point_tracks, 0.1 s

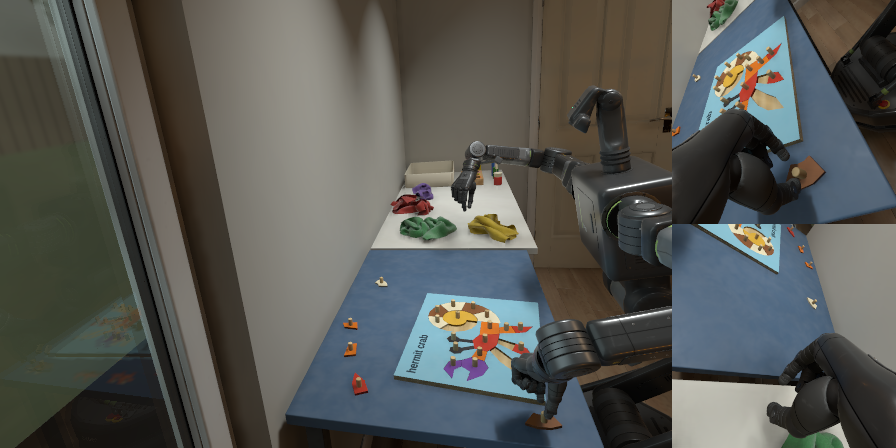R 514 -68 1617, 11 95 30, -68 29 -68, 12, tips 15 28 124, 15 66 126, 6 43 74, -10 40 66, -22 40 59. L 388 335 768, 10 95 31, -10 32 -94, 12, tips 15 -28 124, 15 -66 125, 6 -43 74, -10 -40 66, -21 -39 60. Base. Camera 639, -11 -95 -30
0: (465.8, 175.6, 1.580)
1: (468.0, 204.6, 1.627)
2: (464.3, 206.7, 1.606)
3: (0.015, 0.028, 0.124)
4: (0.015, 0.066, 0.126)
5: (0.006, 0.043, 0.074)
6: (-0.010, 0.040, 0.066)
7: (-0.022, 0.040, 0.059)
10: (546.9, 348.2, 0.731)
11: (546.8, 409.5, 0.753)
12: (540.4, 397.0, 0.783)
13: (0.015, -0.028, 0.124)
14: (0.015, -0.066, 0.125)
15: (0.006, -0.043, 0.074)
16: (-0.010, -0.040, 0.066)
17: (-0.021, -0.039, 0.060)
base: (0.000, 0.000, 0.000)

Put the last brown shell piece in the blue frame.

3: (0.015, 0.027, 0.124)
4: (0.015, 0.066, 0.125)
7: (-0.021, 0.040, 0.059)
10: (546.8, 352.3, 0.734)
11: (546.6, 413.3, 0.756)
12: (540.2, 400.6, 0.786)
13: (0.015, -0.027, 0.124)
14: (0.015, -0.067, 0.125)
16: (-0.010, -0.041, 0.066)
